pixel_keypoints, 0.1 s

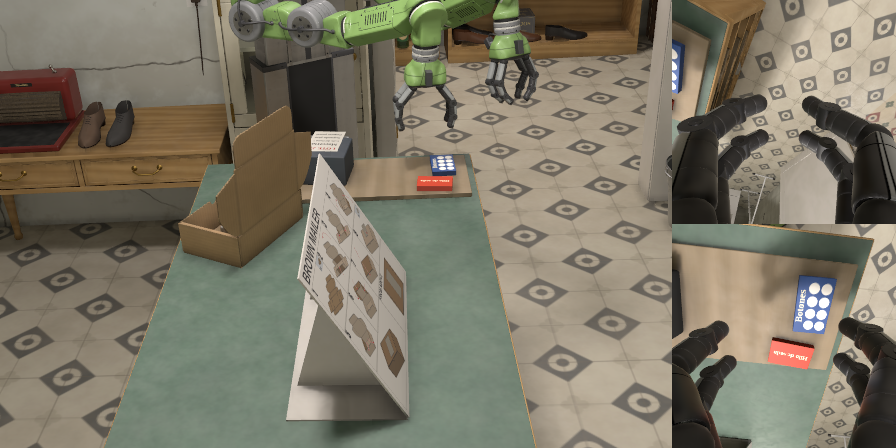R 203 -237 2064, 3 87 48, 100 -8 7, 97, tips 18 -56 147, 18 57 147, -18 57 147, -18 -56 146. L 421 -303 2131, 15 94 31, 90 -26 34, 30, tips 18 23 146, 18 -23 146, -18 -22 146, -18 23 146. Base. Camera 949, -6 -87 -49

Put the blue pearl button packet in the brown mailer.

R601287508576362511629358505t500499500i500500499m500501500r500500500 L671233500685305501666312499t500500500i500500500m500500500r500500500 B500500500
